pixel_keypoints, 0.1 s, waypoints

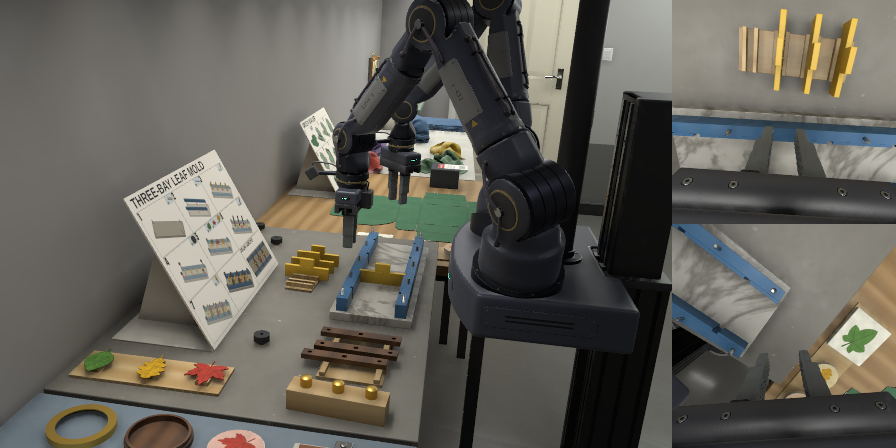R 155 -67 1632, -4 95 31, -50 -28 82, 34. L 29 34 1405, -3 95 30, 23 -29 93, 24. Base. Camera 570, 3 -95 -31

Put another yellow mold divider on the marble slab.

R563388505565462504555454505 L493436520493510519488520519 B500500500
